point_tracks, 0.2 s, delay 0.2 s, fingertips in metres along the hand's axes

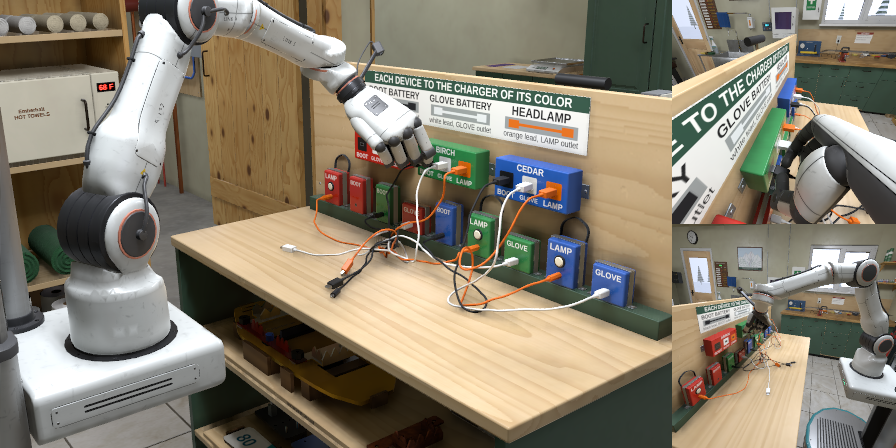R 170 -125 1630, 43 69 58, 52 33 -79, 3, tips 25 49 155, 25 82 158, 9 64 89, -14 61 79, -31 60 72. Base. Camera 570, -2 -95 -30
0: (394.7, 118.0, 1.561)
1: (413.9, 161.2, 1.639)
2: (420.5, 164.1, 1.621)
3 thumb: (0.025, 0.049, 0.155)
4 index: (0.025, 0.082, 0.158)
5 middle: (0.009, 0.064, 0.089)
6 ring: (-0.014, 0.061, 0.079)
7 little: (-0.031, 0.060, 0.072)
base: (0.000, 0.000, 0.000)

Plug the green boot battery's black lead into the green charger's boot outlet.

0: (398.9, 117.7, 1.566)
1: (418.0, 160.8, 1.644)
2: (423.9, 163.4, 1.628)
3 thumb: (0.028, 0.079, 0.137)
4 index: (0.032, 0.053, 0.138)
6 ring: (-0.015, 0.062, 0.078)
7 little: (-0.031, 0.059, 0.072)
